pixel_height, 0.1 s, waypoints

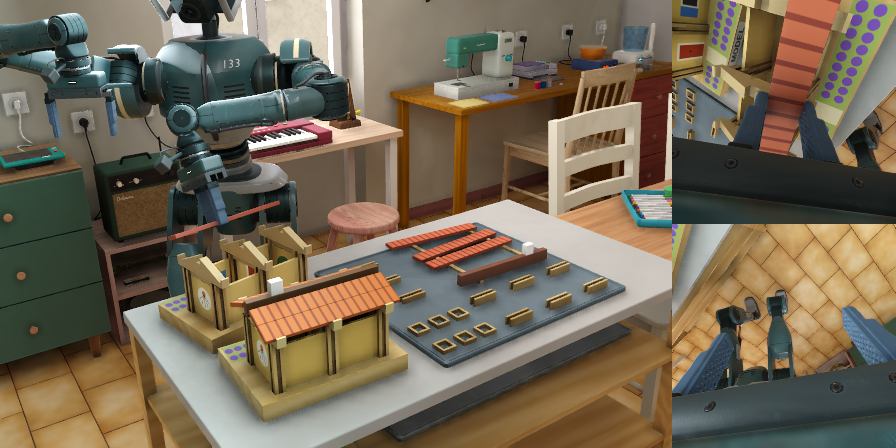R -549 362 1464, 0 100 0, -100 0 2, 110. L -257 515 1305, 28 91 -30, -62 41 67, 32. Base. Camera 718, -1 38 93, 100 4 0

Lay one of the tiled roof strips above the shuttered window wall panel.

R084129355 L216225190501501502468 B500500500
